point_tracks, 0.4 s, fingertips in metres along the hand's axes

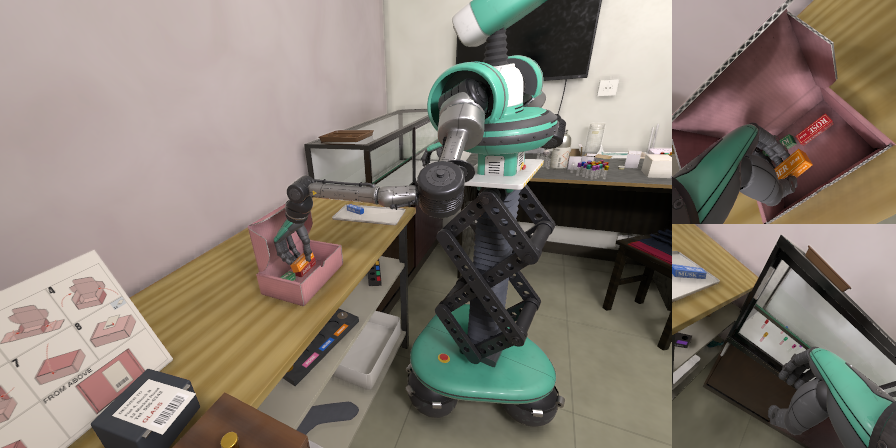R 451 -267 1561, 2 89 46, -85 -23 48, 40, tips 15 19 124, 21 74 125, 4 74 125, -13 74 122, -27 77 109. L -96 96 950, 33 90 27, 80 -12 -59, 19, tips 15 -28 124, 21 -61 126, 5 -61 125, -12 -59 122, -27 -58 109. Base. Camera 563, -10 -90 -41
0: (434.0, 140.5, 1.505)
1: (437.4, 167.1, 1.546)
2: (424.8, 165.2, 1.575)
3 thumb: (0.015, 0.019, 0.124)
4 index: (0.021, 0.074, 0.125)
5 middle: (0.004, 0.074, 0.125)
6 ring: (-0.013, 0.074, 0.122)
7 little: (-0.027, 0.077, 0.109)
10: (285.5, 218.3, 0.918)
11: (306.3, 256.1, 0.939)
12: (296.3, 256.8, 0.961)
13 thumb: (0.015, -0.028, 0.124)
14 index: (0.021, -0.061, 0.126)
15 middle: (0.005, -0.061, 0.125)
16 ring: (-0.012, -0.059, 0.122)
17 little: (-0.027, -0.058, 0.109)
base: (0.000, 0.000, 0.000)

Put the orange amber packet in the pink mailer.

0: (434.1, 140.5, 1.505)
1: (437.5, 167.1, 1.546)
2: (424.9, 165.2, 1.575)
10: (285.2, 219.6, 0.921)
11: (303.6, 257.5, 0.946)
12: (297.4, 257.9, 0.960)
13 thumb: (0.016, -0.039, 0.121)
14 index: (0.021, -0.054, 0.124)
15 middle: (0.005, -0.059, 0.124)
16 ring: (-0.012, -0.056, 0.121)
